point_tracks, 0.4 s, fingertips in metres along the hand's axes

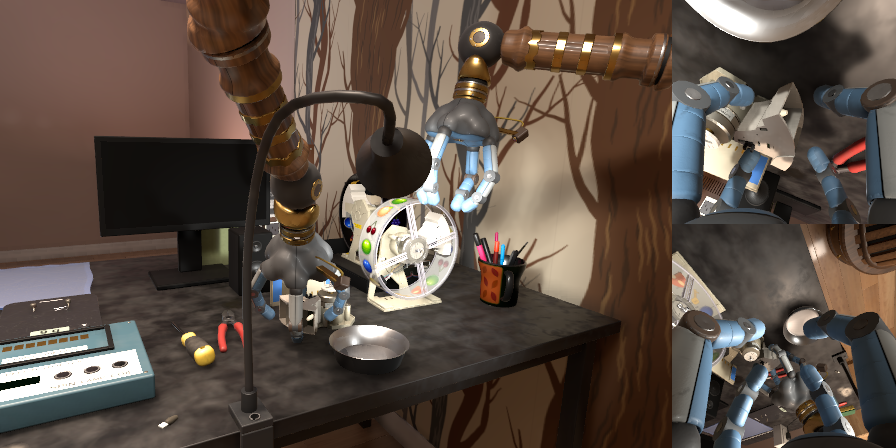R 202 -46 865, -21 98 5, -65 -10 -75, 65, tips 0 -42 179, 42 0 179, 0 42 179, -42 0 179. L -70 169 904, -3 82 57, 0 57 -82, 94, tips 0 57 179, 57 0 179, 0 -57 179, -56 0 179. Camera 383, 3 -98 -19
0: (460.1, 133.4, 0.858)
1: (456.1, 201.0, 0.897)
2: (433.8, 194.5, 0.833)
3 thumb: (0.000, -0.042, 0.179)
4 index: (0.042, 0.000, 0.179)
5 middle: (0.000, 0.042, 0.179)
6 ring: (-0.042, 0.000, 0.179)
10: (297.2, 262.3, 0.836)
11: (296.4, 333.5, 0.857)
12: (300.3, 290.6, 0.951)
13 thumb: (0.000, 0.057, 0.179)
14 index: (0.057, 0.000, 0.179)
15 middle: (0.000, -0.057, 0.179)
16 ring: (-0.056, 0.000, 0.179)

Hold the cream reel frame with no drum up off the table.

0: (460.4, 133.6, 0.859)
1: (456.4, 201.2, 0.897)
2: (434.0, 194.6, 0.833)
4 index: (0.043, 0.000, 0.179)
5 middle: (0.000, 0.043, 0.179)
6 ring: (-0.043, 0.000, 0.179)
10: (298.4, 261.7, 0.837)
11: (297.6, 332.8, 0.858)
12: (301.4, 289.9, 0.952)
16 ring: (-0.057, 0.000, 0.179)
